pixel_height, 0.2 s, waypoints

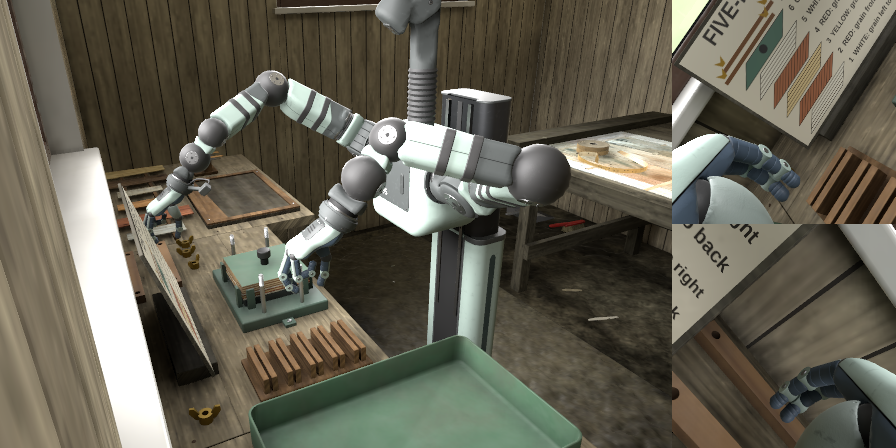R -421 508 1124, 1 100 1, -90 1 -44, 39, tips 13 14 105, 20 65 105, 5 65 106, -9 34 55. L -60 433 754, 1 100 1, 96 -1 27, 32, tips 13 -17 104, 20 -62 105, 5 -62 105, -8 -34 55. Base. Camera 611, -1 40 92, 100 3 0

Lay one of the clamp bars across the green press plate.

R164252055499500501500t500500500i500501500m500500500r500500500 L307282178500500500499t500500500i499501500m500500500r500500500 B500500500
